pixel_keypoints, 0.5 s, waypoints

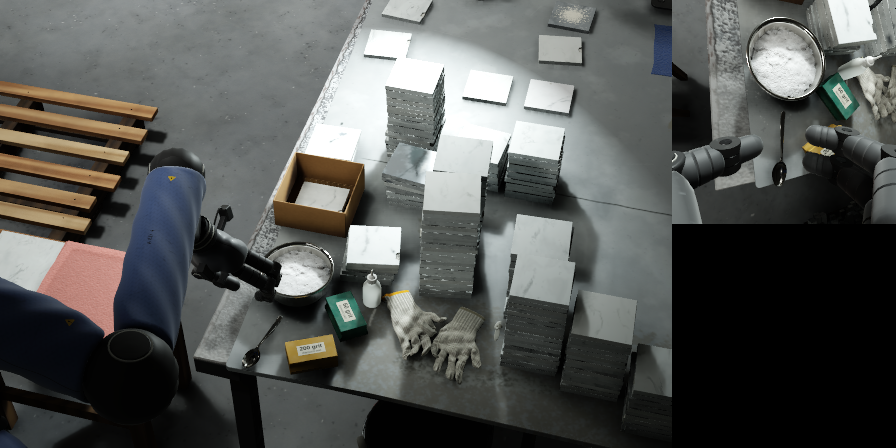R -153 116 2012, 40 52 76, 86 7 -50, 41, tips 0 -33 159, 15 31 160, -15 31 160. Camera 2351, -2 -70 -72

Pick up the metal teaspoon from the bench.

R422556525423614519447619527t500502498i500492499m500492499
